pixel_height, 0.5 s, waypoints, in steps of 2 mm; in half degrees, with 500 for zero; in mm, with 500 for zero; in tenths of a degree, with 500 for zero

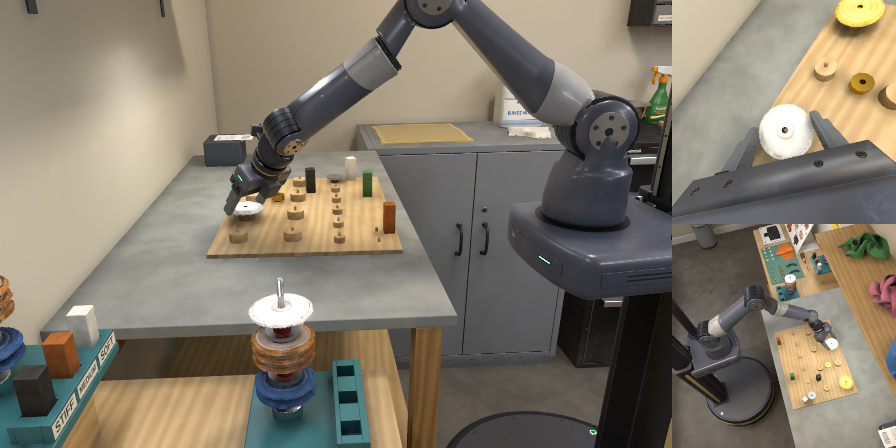R -199 359 1073, -47 76 45, 69 -1 73, 73. Base. Camera 1302, -1 36 93, 100 2 0

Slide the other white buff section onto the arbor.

R244201474500500500489 B500500500
